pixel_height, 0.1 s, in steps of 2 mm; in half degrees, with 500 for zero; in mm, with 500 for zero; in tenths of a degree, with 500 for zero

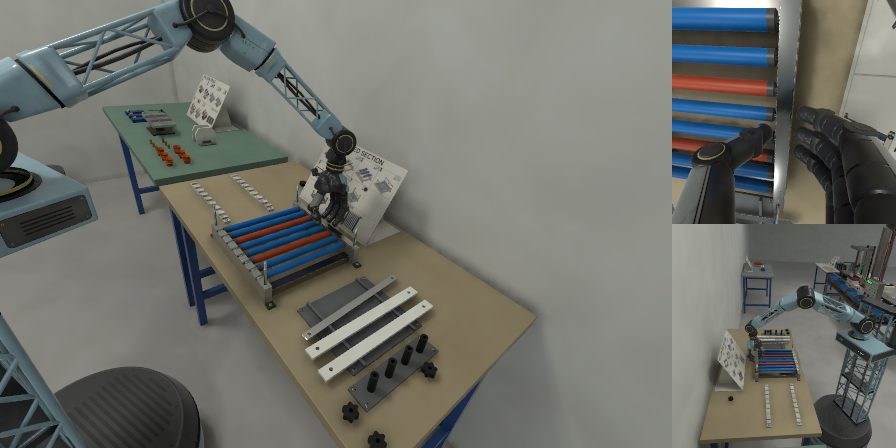R 21 590 965, -9 99 -8, 77 13 63, 29, tips 0 -28 176, 30 25 178, 0 25 178, -30 25 178. Base. Camera 1519, 6 53 84, 99 -10 0

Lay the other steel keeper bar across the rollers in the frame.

R325211478500500500499t500501500i500500500m500501500r500500500
